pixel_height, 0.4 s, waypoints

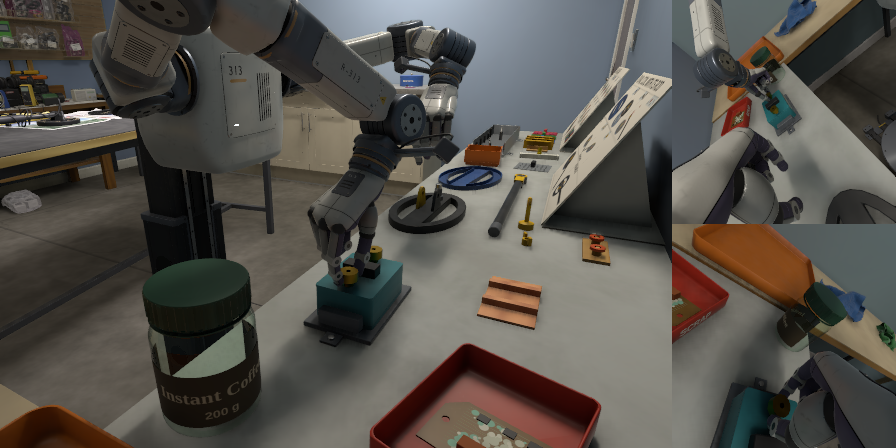R 14 274 536, 0 100 1, -71 0 -71, 11, tips 16 29 124, 15 65 126, 7 45 63, -11 43 56, -22 42 51. L 174 180 859, 0 100 0, 47 0 88, 21, tips 15 -22 124, 15 -72 125, 7 -43 74, -10 -41 66, -21 -39 60. Camera 354, 0 35 93, 100 1 0

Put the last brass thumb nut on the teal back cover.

R347271079499517500489t500515495i503479493m500500500r500500500l501499500 L423154173500500500501t500501500i500500500m500500500r500500499l500500500
